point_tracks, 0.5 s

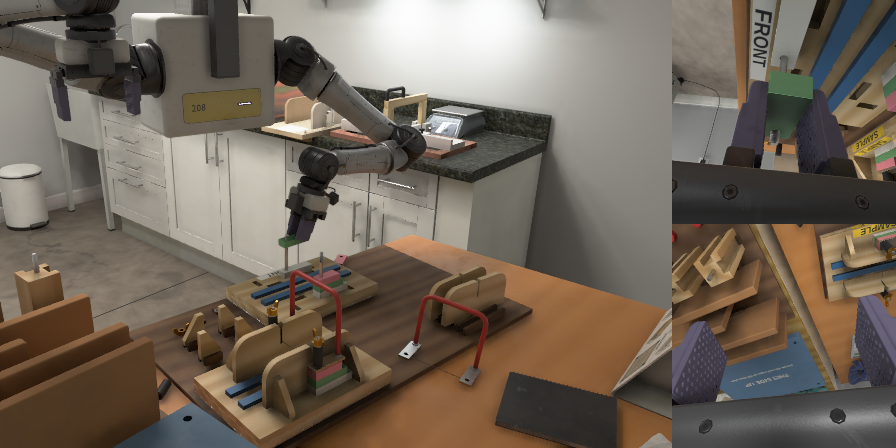R -367 -179 939, -3 93 36, 80 -19 56, 94. L -90 22 1464, -28 94 17, 66 32 -68, 24. Base. Camera 698, 3 -93 -36
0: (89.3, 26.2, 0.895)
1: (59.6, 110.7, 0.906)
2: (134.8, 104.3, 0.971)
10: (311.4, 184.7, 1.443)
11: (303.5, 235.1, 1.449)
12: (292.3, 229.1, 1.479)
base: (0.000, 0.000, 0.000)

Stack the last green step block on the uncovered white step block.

10: (311.8, 193.0, 1.458)
11: (300.5, 241.4, 1.466)
12: (295.3, 238.8, 1.480)
